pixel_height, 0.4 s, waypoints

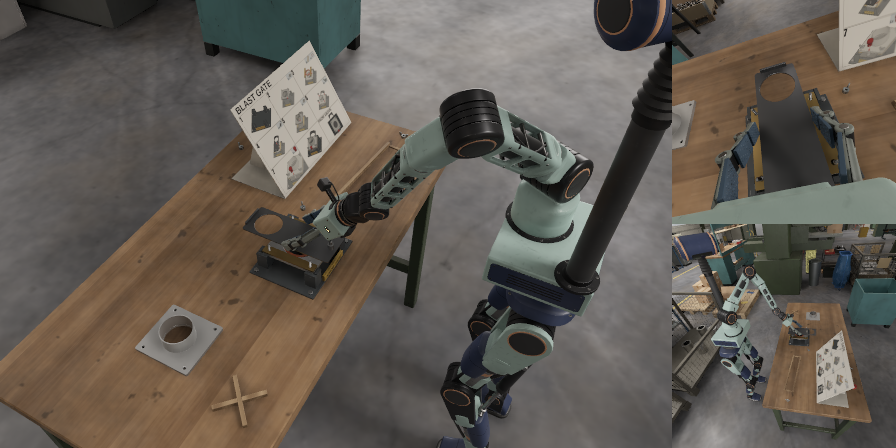R -104 1041 980, -64 69 34, 47 0 88, 90. Base. Camera 1140, -1 72 69, 100 1 0

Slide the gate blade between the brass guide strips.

R299236079500500500491 B500500500
